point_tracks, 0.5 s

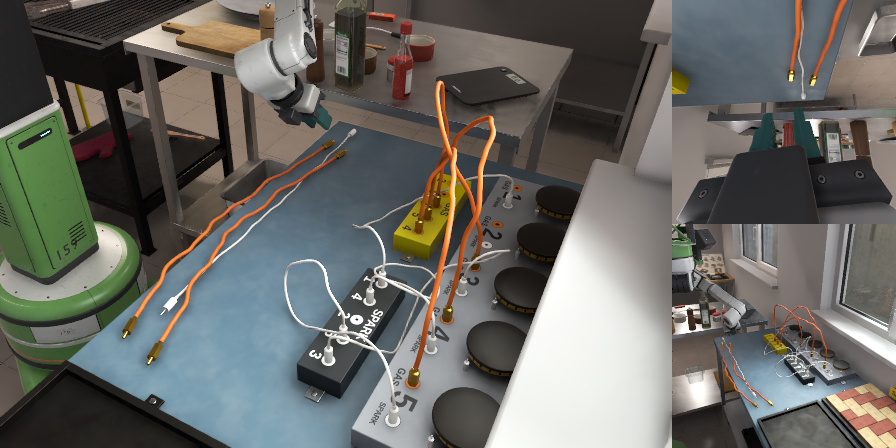R -35 -212 1236, 43 27 86, -85 -19 49, 25. Base. Camera 721, 1 -79 -61
0: (289.0, 92.8, 1.133)
1: (327.2, 120.8, 1.225)
2: (309.0, 118.4, 1.247)
base: (0.000, 0.000, 0.000)

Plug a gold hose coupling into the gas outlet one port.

0: (285.0, 130.3, 1.195)
1: (325.3, 148.5, 1.285)
2: (310.1, 141.4, 1.308)
